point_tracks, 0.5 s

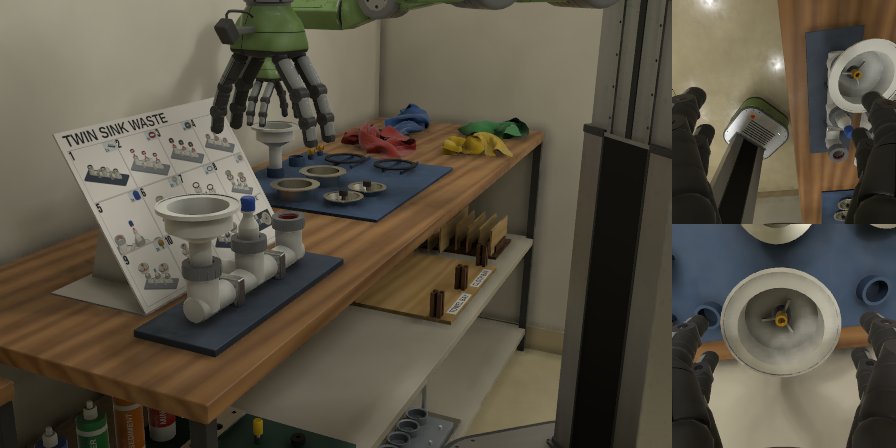R -152 -264 1909, 0 95 30, -52 26 -81, 126, tips 18 -72 147, 18 72 147, -18 72 147, -18 -72 147. L -81 -121 976, 0 95 31, -83 -18 54, 126, tips 18 74 147, 18 -74 147, -18 -74 147, -18 74 147. Base. Camera 492, 0 -95 -31
0: (272.1, 66.1, 1.873)
1: (289.9, 111.5, 1.969)
2: (255.1, 120.1, 1.850)
3: (0.018, -0.072, 0.147)
4: (0.018, 0.072, 0.147)
5: (-0.018, 0.072, 0.147)
6: (-0.018, -0.072, 0.147)
10: (268.1, 28.5, 0.939)
11: (226.5, 120.6, 1.015)
12: (317.5, 133.4, 0.937)
13: (0.018, 0.074, 0.147)
14: (0.018, -0.074, 0.147)
15: (-0.018, -0.074, 0.147)
16: (-0.018, 0.074, 0.147)
base: (0.000, 0.000, 0.000)

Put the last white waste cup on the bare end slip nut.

0: (272.8, 77.4, 1.882)
1: (287.7, 122.8, 1.968)
2: (259.0, 130.4, 1.869)
3: (0.018, -0.058, 0.147)
4: (0.018, 0.057, 0.147)
5: (-0.018, 0.059, 0.147)
6: (-0.018, -0.057, 0.147)
10: (268.0, 28.4, 0.939)
11: (226.4, 120.4, 1.015)
12: (317.4, 133.3, 0.937)
